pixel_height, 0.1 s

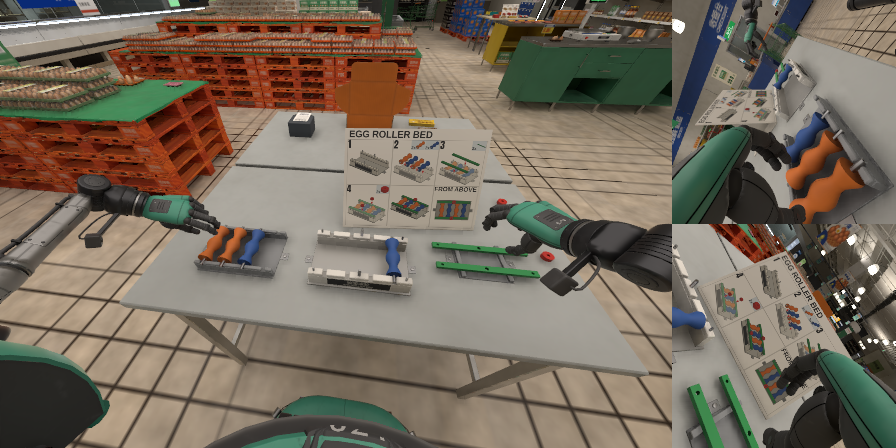R 354 371 317, 13 91 39, -41 -31 86, 46, tips 15 16 125, 23 77 125, 6 77 125, -10 40 66, -21 39 60. L -363 449 414, 28 91 31, -96 26 12, 48, tips 15 -15 124, 23 -78 125, 6 -78 125, -10 -40 66, -21 -39 60. Base. Camera 541, -1 72 69, 100 1 0

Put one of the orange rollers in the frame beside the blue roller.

R500236170500500500501t500500500i500500500m500500500l500500500 L206232080499501500501t500500500i500501500m500501500r500501500l501500499 B500500500
